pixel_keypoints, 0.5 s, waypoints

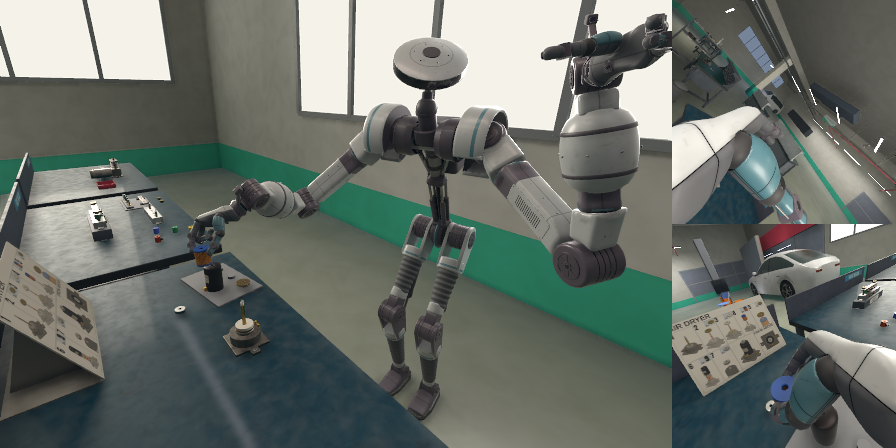R -438 82 1131, -18 92 -35, -96 -9 25, 27, tips 22 25 153, 22 88 154, 9 56 79. L 407 -281 539, -89 18 -43, -46 -19 87, 119, tips 21 13 152, 30 -130 154, 6 -130 154. Base. Camera 667, 0 -94 -35

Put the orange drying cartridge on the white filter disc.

R390505367390564364378564355t502516497i502485497m500499500 L799233500715244500815209500 B500500500
